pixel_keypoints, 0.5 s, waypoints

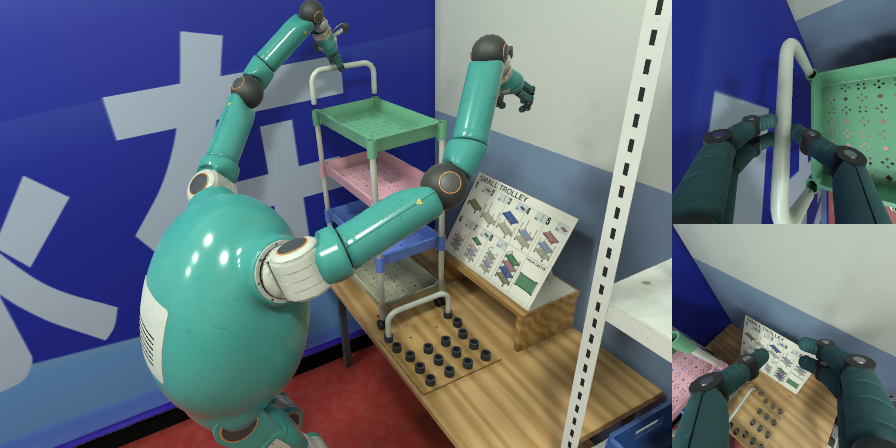R 435 -297 1177, 51 24 83, 83 10 -54, 32, tips 0 -25 145, 12 24 146, -12 24 147. L 10 -527 1586, 34 37 86, 41 77 -49, 12, tips 0 15 145, 12 -15 146, -12 -15 146. Base. Camera 1660, -10 -87 -48

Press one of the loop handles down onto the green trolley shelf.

R663284500661320502686319498t500500500i500499500m500500500 L489240508504279510502274506t500490496i500507498m500509497 B500500500
